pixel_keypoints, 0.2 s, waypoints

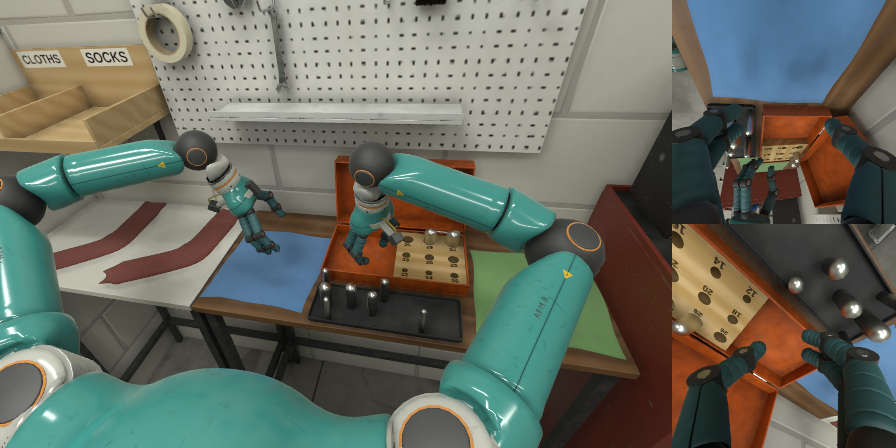R 77 52 724, 9 62 78, -83 48 -29, 38, tips 0 -28 145, 12 27 147, -12 27 147. L -136 11 768, 50 62 60, 8 -73 68, 90, tips 0 54 146, 12 -53 147, -12 -53 147. Base. Camera 596, -7 -79 -61

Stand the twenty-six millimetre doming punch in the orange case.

R516492478528537480508556483t500500500i500500500m500500500 L403451499443478502433535496t500500500i500500500m500500500 B500500500
